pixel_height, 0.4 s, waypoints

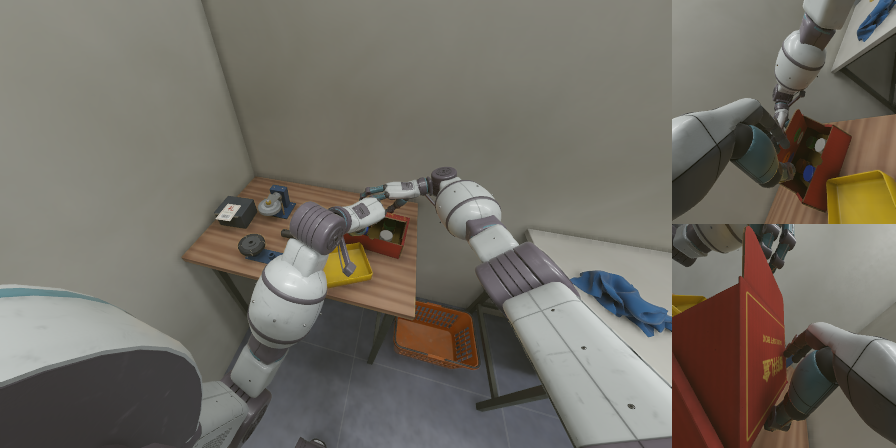R 154 575 652, -56 80 21, -83 -54 -16, 105, tips 21 -5 153, 30 120 155, 6 120 154. L 83 468 455, 5 84 54, -80 36 -48, 27, tips 22 -34 153, 30 -81 155, 6 -82 154. Base. Head 22 46. Camera 681, 0 72 70, 100 0 0

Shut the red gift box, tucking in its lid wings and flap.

R375206106500500500499t500500500i500499500m500500500 L367221219480474488501t500500500 B500500500 E498499
